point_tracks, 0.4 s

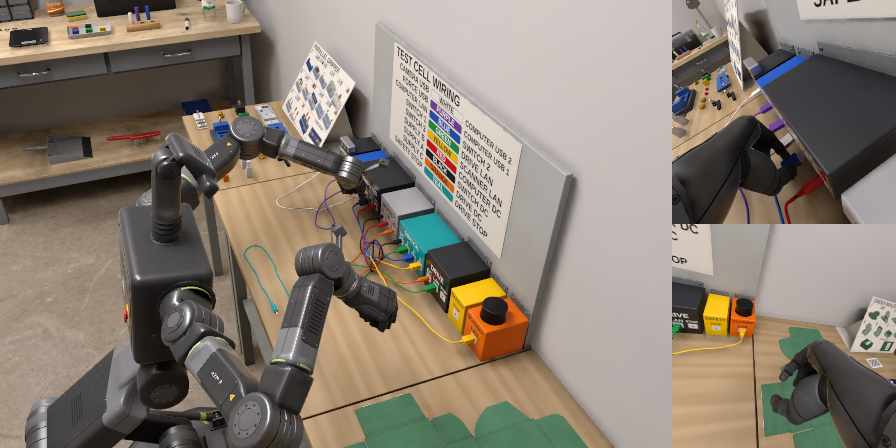R 84 193 1324, 4 63 77, 99 10 -13, 11, tips 15 28 124, 15 65 125, 6 43 74, -10 40 66, -21 39 60. L 80 -76 2013, 25 73 64, 20 61 -77, 2, tips 17 -35 124, 16 -59 125, 7 -45 62, -10 -43 56, -22 -42 51. Base. Camera 1183, 0 -81 -59
0: (376.5, 284.3, 1.231)
1: (368.5, 316.2, 1.326)
2: (383.6, 318.0, 1.322)
3: (0.015, 0.028, 0.124)
4: (0.015, 0.065, 0.125)
5: (0.006, 0.043, 0.074)
6: (-0.010, 0.040, 0.066)
7: (-0.021, 0.039, 0.060)
10: (351.9, 168.5, 1.936)
11: (361.6, 200.6, 2.005)
12: (360.0, 196.5, 2.022)
13: (0.017, -0.035, 0.124)
14: (0.016, -0.059, 0.125)
15: (0.007, -0.045, 0.062)
16: (-0.010, -0.043, 0.056)
17: (-0.022, -0.042, 0.051)
base: (0.000, 0.000, 0.000)

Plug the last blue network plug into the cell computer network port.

0: (376.3, 284.3, 1.231)
1: (368.4, 316.2, 1.326)
2: (383.5, 318.0, 1.322)
10: (352.7, 168.0, 1.937)
11: (362.1, 200.0, 2.006)
12: (360.7, 196.3, 2.022)
13: (0.018, -0.072, 0.104)
14: (0.024, -0.021, 0.102)
16: (-0.011, -0.043, 0.056)
17: (-0.021, -0.041, 0.052)
